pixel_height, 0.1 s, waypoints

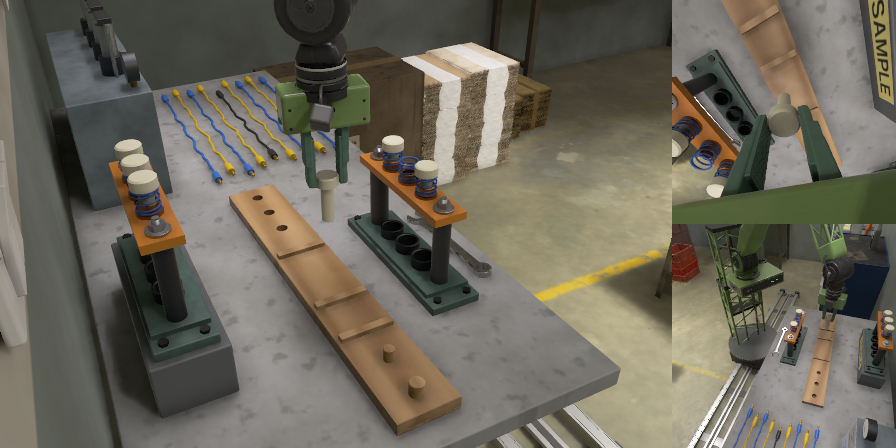R -29 409 756, 0 100 0, -97 0 -26, 31. Base. Camera 600, -2 53 85, 100 4 0

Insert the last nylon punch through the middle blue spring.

R340165209500500499492 B500500500
